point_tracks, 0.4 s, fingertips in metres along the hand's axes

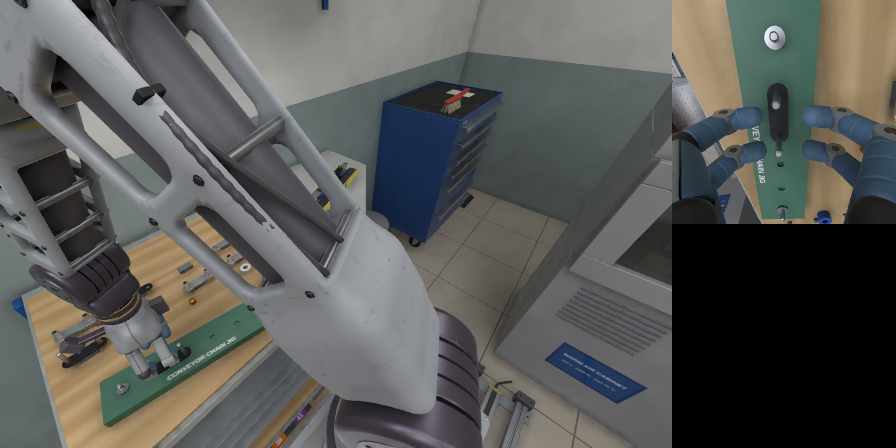R -343 250 532, 0 76 65, -61 -51 60, 33, tips 18 -25 131, 18 24 130, -18 25 131, -18 -25 131. Base. Camera 604, 0 -76 -65
0: (130.1, 317.9, 0.455)
1: (162.9, 361.8, 0.516)
2: (156.8, 340.1, 0.548)
3 thumb: (0.018, -0.025, 0.131)
4 index: (0.018, 0.024, 0.130)
5 middle: (-0.018, 0.025, 0.131)
6 ring: (-0.018, -0.025, 0.131)
base: (0.000, 0.000, 0.000)

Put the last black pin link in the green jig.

0: (76.9, 307.6, 0.452)
1: (117.8, 352.3, 0.515)
2: (111.6, 332.3, 0.545)
4 index: (0.018, 0.025, 0.130)
5 middle: (-0.018, 0.025, 0.130)
